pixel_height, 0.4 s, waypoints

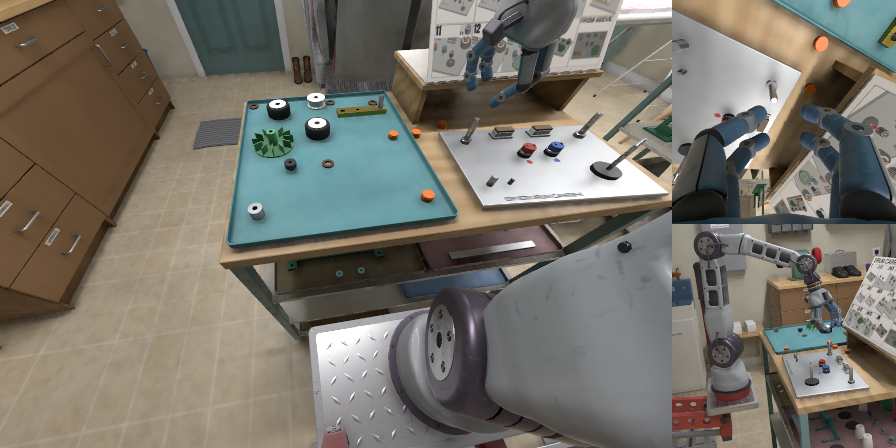R 291 191 450, 14 95 27, -54 -16 83, 37, tips 18 -27 147, 18 26 146, -18 26 146, -18 -26 146. Base. Camera 317, 0 81 58, 100 0 0

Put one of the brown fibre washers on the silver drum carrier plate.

R400086102482526520501t500500500i500500500m500499500r500501500 B500500500
